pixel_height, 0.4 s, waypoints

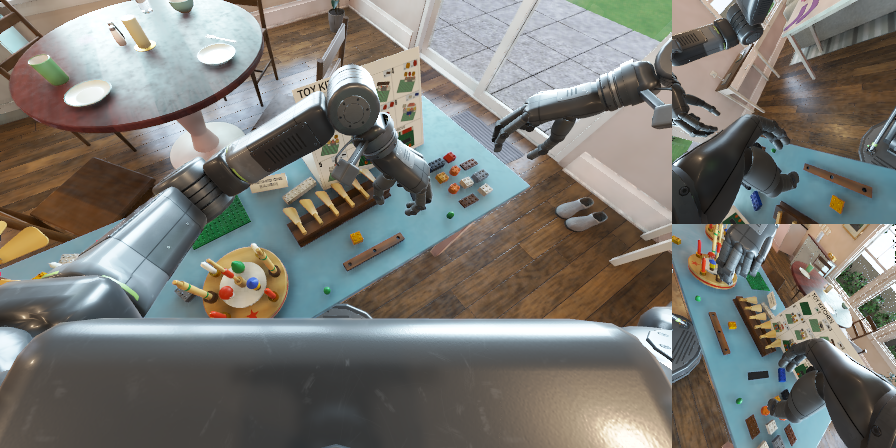R 378 374 375, 0 100 0, -91 0 42, 51, tips 15 14 124, 24 79 125, 6 80 125, -10 40 66, -21 39 60. L 118 406 259, 0 100 2, -96 0 28, 43, tips 15 -18 124, 24 -76 125, 7 -76 126, -10 -40 66, -21 -39 60. Base. Head 0 62. Camera 705, 0 89 47, 100 0 0

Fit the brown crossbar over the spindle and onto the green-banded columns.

R515148331500500500501t500500500i500500500r500500499l500500500 L384232158499553501501t500500500i500500501m500500500r500499499l500500500 B500500500
